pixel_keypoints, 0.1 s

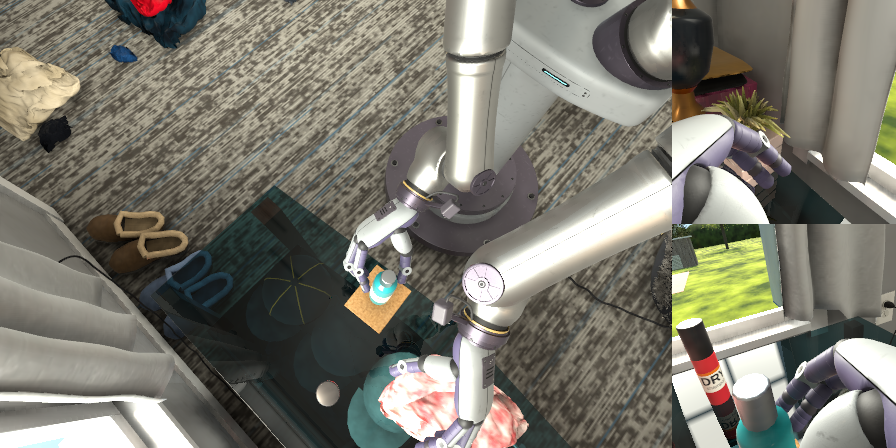R 86 101 779, 10 89 45, -99 14 -5, 50, tips 17 18 137, 26 85 139, 6 83 138, -14 79 134. L 111 263 614, -61 48 63, -36 -88 32, 90, tips 16 2 137, 27 -104 138, 5 -105 138, -17 -105 134. Camera 1412, 0 -34 -94

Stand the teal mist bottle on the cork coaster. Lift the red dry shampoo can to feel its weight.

R542479488572562490519573487t500484500i501516499m500517500r498517500 L644741500561716499591827501t500500500i500500500r500500500
